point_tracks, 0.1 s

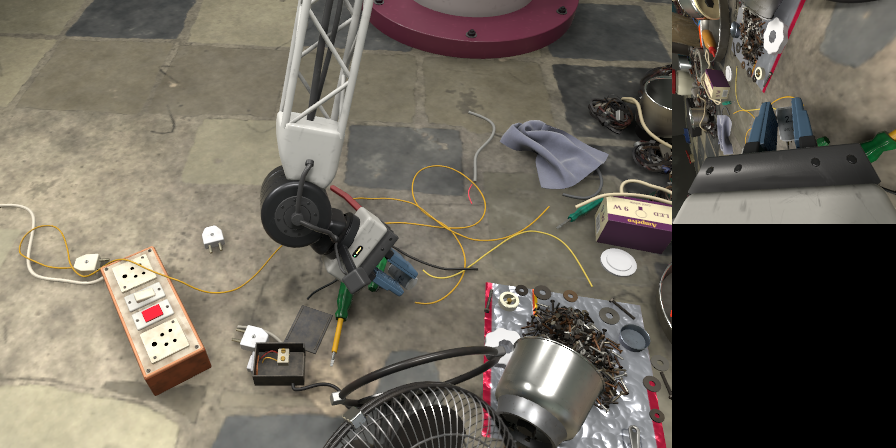R 91 75 805, 78 54 33, -60 78 14, 21. Camera 746, -1 -65 -76
0: (333.6, 230.7, 0.765)
1: (407.5, 264.1, 0.802)
2: (389.6, 286.3, 0.808)

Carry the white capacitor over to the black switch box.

0: (333.9, 226.3, 0.765)
1: (404.9, 269.5, 0.794)
2: (386.5, 284.7, 0.808)
